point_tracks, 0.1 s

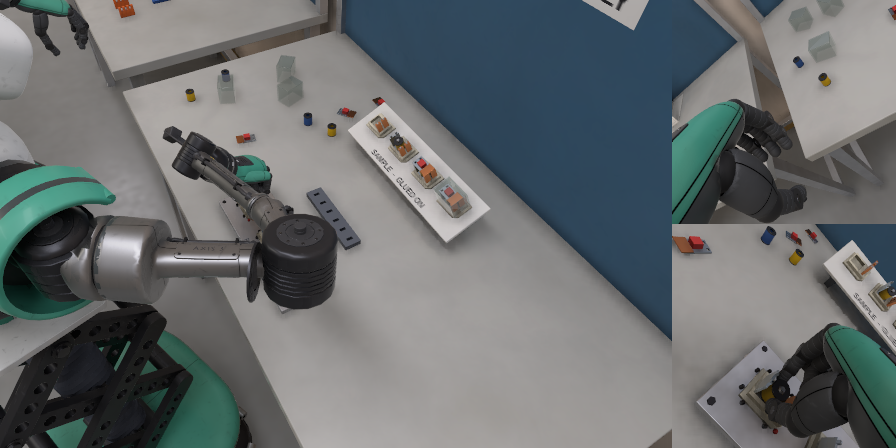R -180 -58 1077, -1 63 78, 69 -56 46, 8, tips 16 31 124, 15 63 125, 7 44 66, -10 42 58, -21 41 53. L -604 -401 1166, -2 63 78, -83 43 -37, 39, tips 15 -20 124, 21 -74 125, 4 -74 125, -12 -75 122, -28 -77 109. Base. Camera 846, 2 -63 -77
0: (241.1, 152.5, 0.984)
1: (243.4, 198.5, 1.071)
2: (253.6, 191.4, 1.083)
3: (0.016, 0.031, 0.124)
4: (0.015, 0.063, 0.125)
5: (0.007, 0.044, 0.066)
6: (-0.010, 0.042, 0.058)
7: (-0.021, 0.041, 0.053)
10: (44.9, -6.8, 1.073)
11: (53.6, 49.1, 1.155)
12: (80.3, 41.2, 1.177)
13: (0.015, -0.020, 0.124)
14: (0.021, -0.074, 0.125)
15: (0.004, -0.074, 0.125)
16: (-0.012, -0.075, 0.122)
17: (-0.028, -0.077, 0.109)
base: (0.000, 0.000, 0.000)

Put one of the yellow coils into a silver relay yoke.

0: (241.6, 153.8, 0.986)
1: (245.4, 198.5, 1.075)
2: (252.7, 193.4, 1.084)
3: (0.016, 0.037, 0.123)
4: (0.016, 0.057, 0.123)
5: (0.007, 0.044, 0.065)
6: (-0.010, 0.041, 0.059)
10: (44.8, -6.8, 1.073)
11: (53.5, 49.1, 1.155)
12: (80.4, 41.2, 1.177)
13: (0.015, -0.019, 0.124)
15: (0.004, -0.075, 0.125)
17: (-0.027, -0.077, 0.109)
